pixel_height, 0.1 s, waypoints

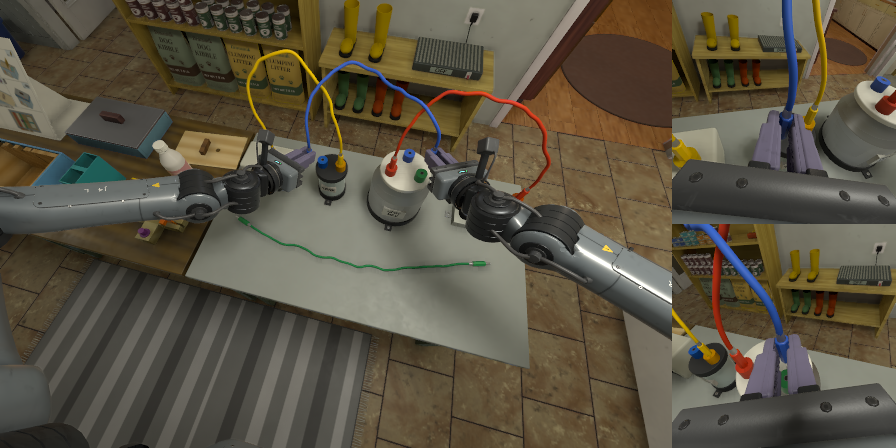R 220 472 388, -19 38 91, 98 -1 20, 14. L -71 522 432, 54 38 75, 81 0 -59, 14. Base. Camera 736, 0 91 42, 100 0 0

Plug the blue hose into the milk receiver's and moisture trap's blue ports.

R423146262502501501486 L313150208501500499486 B501500500
